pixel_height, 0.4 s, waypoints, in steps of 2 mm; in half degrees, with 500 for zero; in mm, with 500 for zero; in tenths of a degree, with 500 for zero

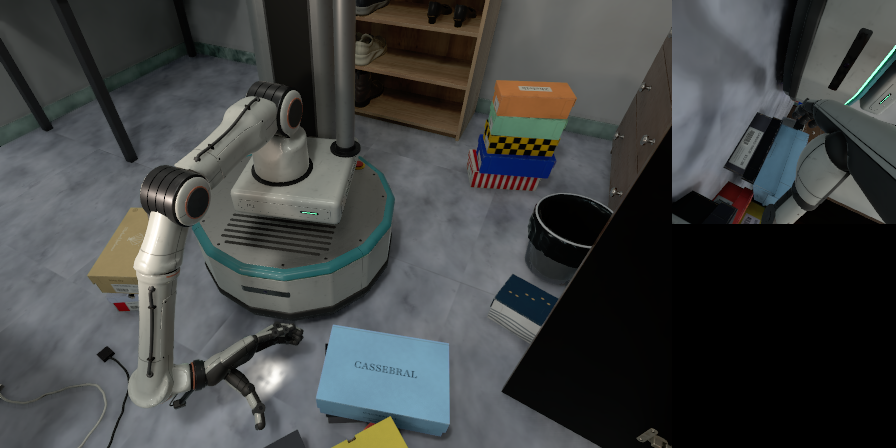R -145 936 422, 89 36 -29, 29 5 96, 136, tips 21 -44 155, 30 176 156, 6 177 157, -18 178 151, -41 170 128. Base. Camera 1060, -2 70 72, 100 2 0

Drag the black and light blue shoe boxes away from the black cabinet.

R293378039504473502500m500499500l499503496 B500500500
